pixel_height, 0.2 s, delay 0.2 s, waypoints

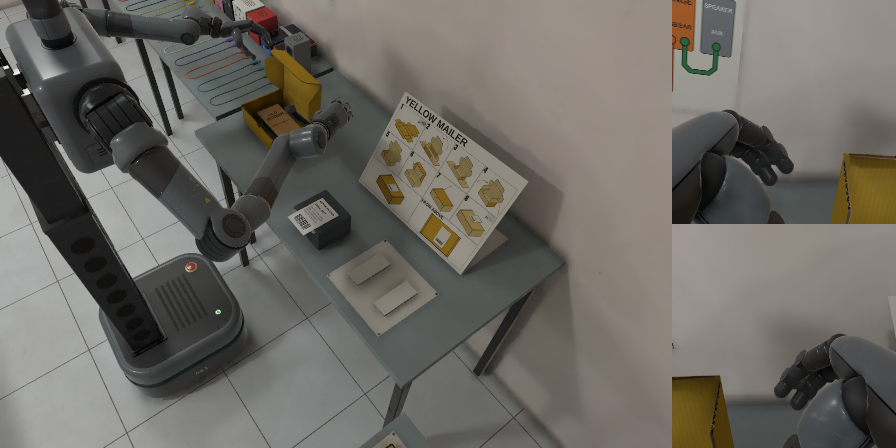R -17 933 1126, -21 61 77, 84 -28 46, 50, tips 17 13 123, 27 80 124, 6 80 125, -16 80 121. L -231 930 1429, 65 61 -46, -71 28 -64, 50, tips 17 -13 123, 27 -80 124, 6 -80 124, -16 -81 121. Base. Camera 1125, 1 79 61, 100 -1 0

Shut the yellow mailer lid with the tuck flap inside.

R326107197517480482502t500500500i500501500m500501500r500501500 L263046201512519478502t500501500i500501500m500500500r500500500 B500500500
